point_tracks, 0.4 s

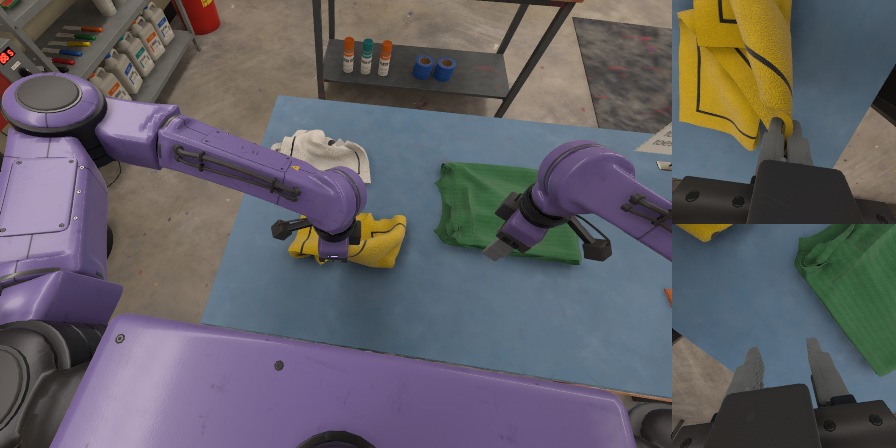R 309 35 556, 0 45 89, 65 -67 34, 47. L -3 58 598, 1 45 89, -4 89 -45, 7. Base. Head 9 63. Camera 1535, 0 -45 -89
0: (537.8, 210.2, 0.449)
1: (490.4, 254.1, 0.544)
2: (506.8, 229.4, 0.567)
10: (333.1, 225.1, 0.491)
11: (333.4, 257.9, 0.592)
12: (334.0, 245.5, 0.604)
base: (0.000, 0.000, 0.000)
head: (0.149, 1.098)

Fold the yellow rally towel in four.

0: (538.1, 210.0, 0.449)
1: (490.6, 254.0, 0.544)
2: (507.0, 229.2, 0.567)
10: (328.9, 231.7, 0.495)
11: (330.0, 263.0, 0.596)
12: (329.8, 251.0, 0.608)
head: (0.149, 1.096)
